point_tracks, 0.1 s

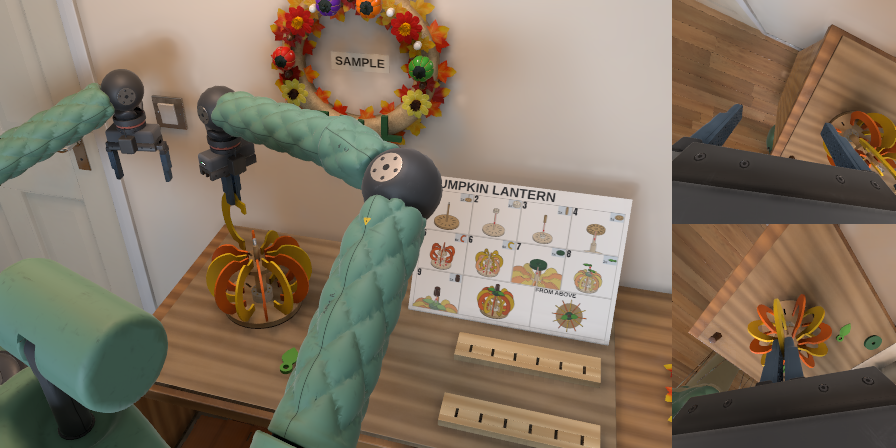R -220 -57 1427, 4 82 57, 75 -40 53, 4. L -444 -115 1535, 5 82 57, 98 6 -17, 110. Camera 1022, -5 -82 -57
0: (224.9, 147.0, 1.360)
1: (227.7, 198.8, 1.421)
2: (237.1, 194.5, 1.434)
10: (131.0, 126.3, 1.466)
11: (169.2, 174.5, 1.524)
12: (116.5, 172.1, 1.546)

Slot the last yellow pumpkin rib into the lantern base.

0: (228.2, 169.1, 1.389)
1: (231.5, 218.5, 1.451)
2: (239.2, 214.8, 1.462)
10: (130.9, 126.3, 1.466)
11: (169.2, 174.5, 1.524)
12: (116.5, 172.1, 1.546)
